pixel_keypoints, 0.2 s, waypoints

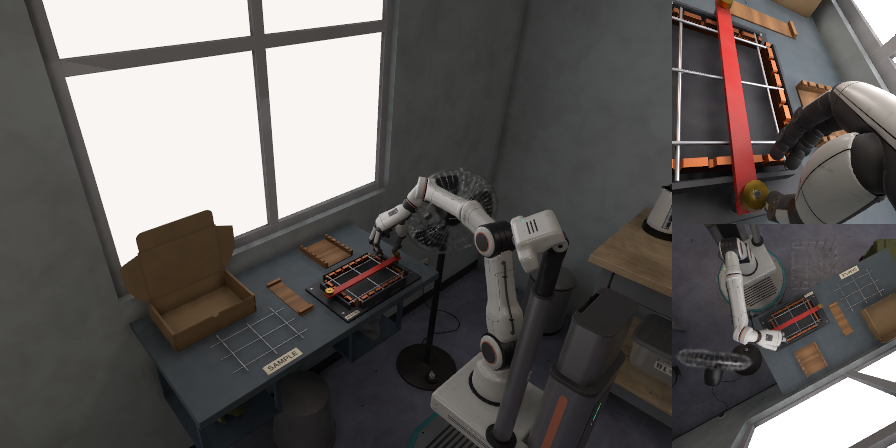R 209 106 1839, 0 86 51, -100 5 -8, 36, tips 17 40 176, 34 97 178, 9 97 178, -14 57 94, -31 55 84. Base. Camera 1101, 0 -86 -51

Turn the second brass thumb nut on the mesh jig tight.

R558503492564540492548543492t505497501i500501500m500499499r500500500l500500500 B500500500
